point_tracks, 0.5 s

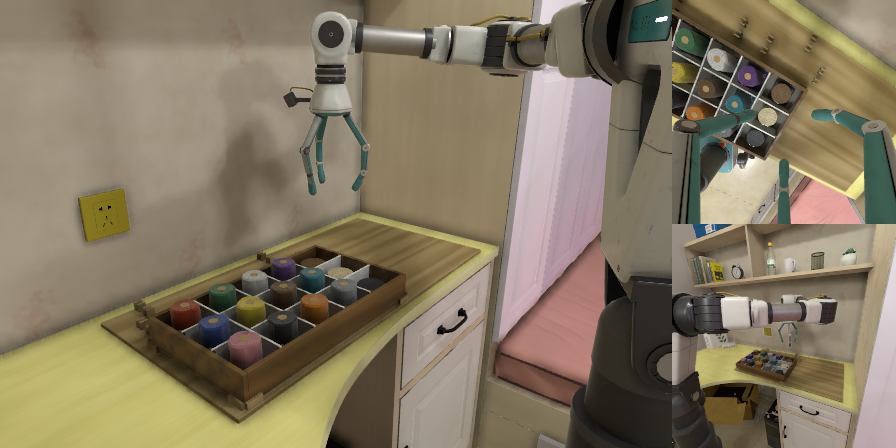R -12 -83 1017, -1 94 34, 64 -26 72, 90, tips 0 -52 199, 44 25 199, -44 26 199. Base. Camera 494, 0 -94 -34
0: (329.3, 125.1, 0.976)
1: (311.4, 188.8, 0.977)
2: (345.7, 178.2, 1.057)
3: (0.000, -0.052, 0.199)
4: (0.044, 0.025, 0.199)
5: (-0.044, 0.026, 0.199)
base: (0.000, 0.000, 0.000)

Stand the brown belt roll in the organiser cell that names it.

0: (329.5, 123.4, 0.975)
1: (311.8, 187.2, 0.975)
2: (346.2, 176.7, 1.055)
3: (0.000, -0.051, 0.199)
4: (0.045, 0.026, 0.199)
